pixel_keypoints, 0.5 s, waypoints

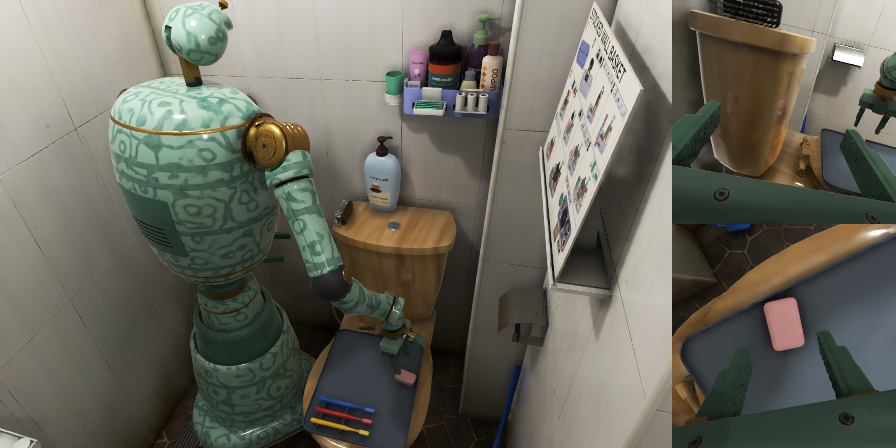R 191 398 1363, 23 83 51, -49 55 -67, 58. L -177 78 1580, 99 1 -14, -12 61 -78, 106. Base. Camera 1228, -7 -80 -60

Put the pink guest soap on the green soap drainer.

R561683524572710522562740524 L413532500443552500451515500
